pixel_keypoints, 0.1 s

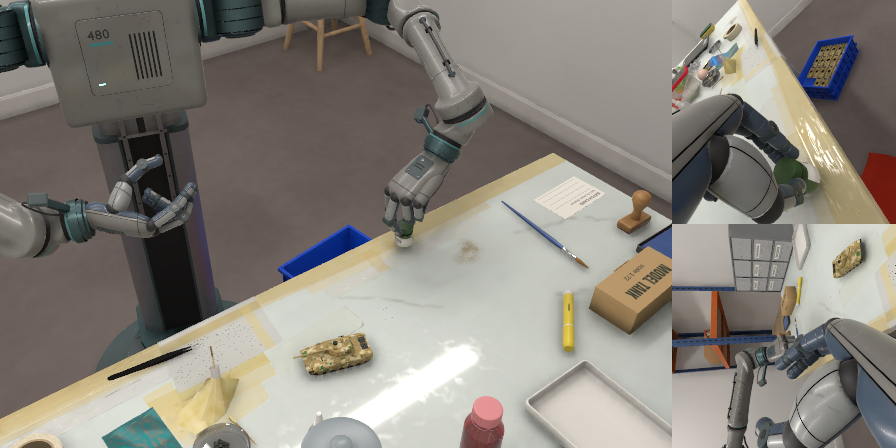R -244 -69 1034, 63 -75 21, 77 64 -3, 50, tips 15 15 122, 24 80 123, 7 80 123, -9 31 78, -18 32 70. L 118 -3 1209, 1 78 62, 79 -39 48, 20, tips 15 -29 122, 24 -62 123, 7 -67 123, -8 -29 64, -17 -31 57. Camera 1565, -1 -78 -63

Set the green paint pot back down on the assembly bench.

R281520500318405500355453500t500500500i500501500r500500499l500500501 L570411500571493497561500503t500487495i500502499m499512496r500500499l501500501
